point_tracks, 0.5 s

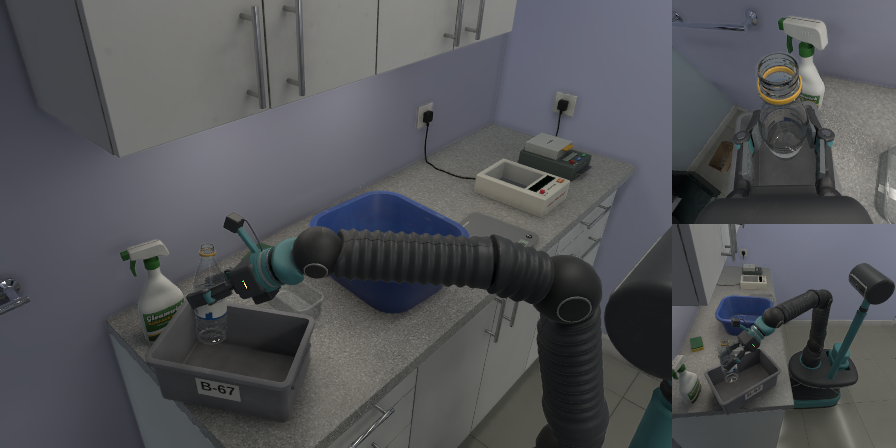R -225 115 913, -85 31 43, 30 -38 87, 49. Camera 760, 0 -85 -53
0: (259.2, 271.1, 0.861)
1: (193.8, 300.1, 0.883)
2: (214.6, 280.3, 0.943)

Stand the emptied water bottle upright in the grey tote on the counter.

0: (237.6, 309.4, 0.876)
1: (177.4, 336.9, 0.907)
2: (196.4, 312.3, 0.960)
